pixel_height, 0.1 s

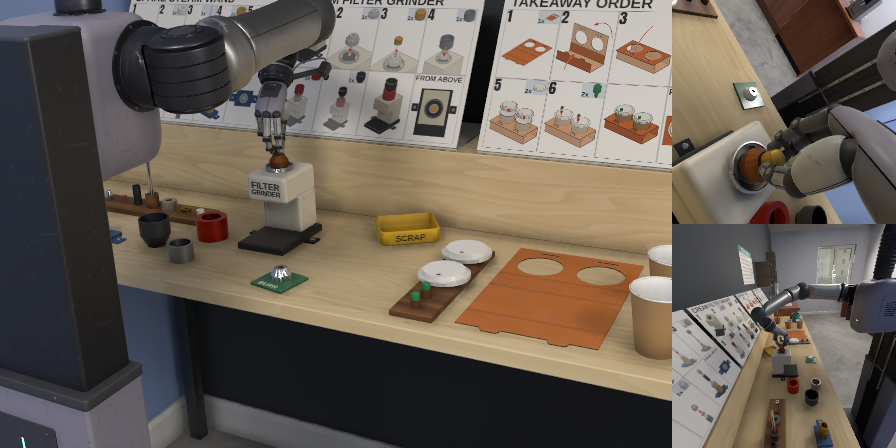R -127 425 1561, 0 100 1, -24 0 -97, 10, tips 14 27 104, 20 51 106, 4 50 105, -8 35 48. Base. Camera 603, -2 35 94, 100 5 0

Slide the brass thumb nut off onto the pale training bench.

R277145179500422499490t500515495i498490497m500493497r500501499 B500500500
